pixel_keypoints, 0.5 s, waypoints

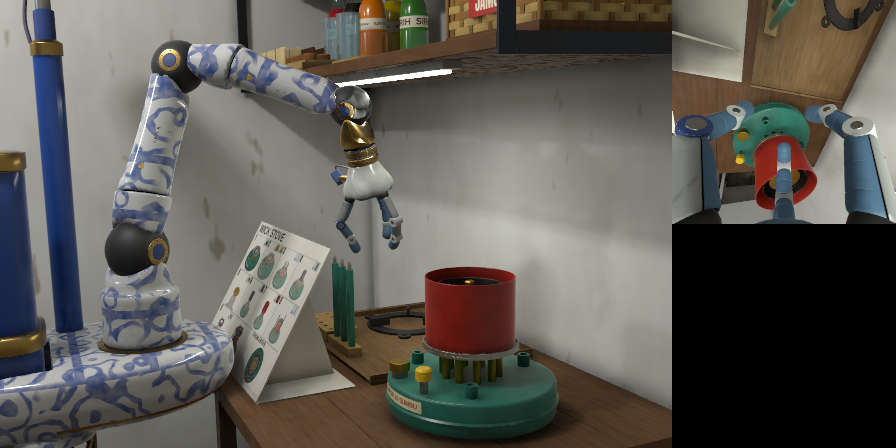R 82 28 1400, 23 93 30, 97 -25 5, 61, tips 0 -47 147, 31 18 147, -29 17 147. Base. Camera 500, -3 -99 -14

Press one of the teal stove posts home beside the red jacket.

R504417553509508552535498547t500520500i488493499m511494499 B500500500
